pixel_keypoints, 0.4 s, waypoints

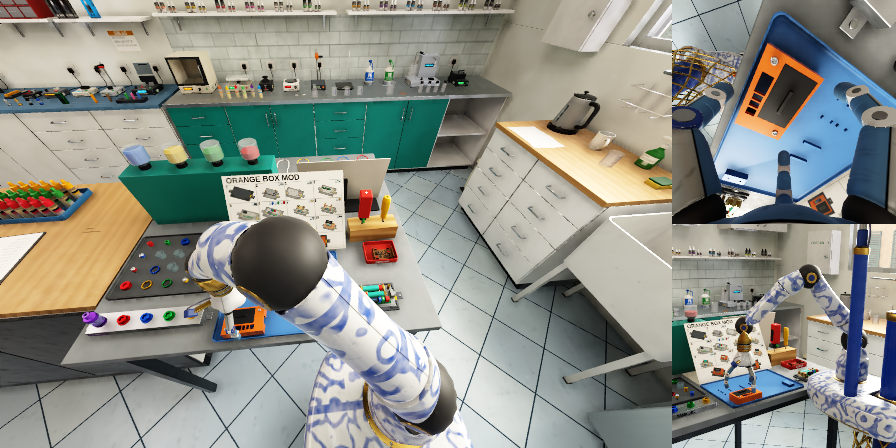R -276 254 658, 0 68 73, -10 -73 68, 121, tips 0 -69 146, 60 34 147, -60 34 147. Base. Camera 718, 0 -68 -73

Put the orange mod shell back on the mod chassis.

R396606546405673538412598541t500499500i500499500m500499500 B500500500
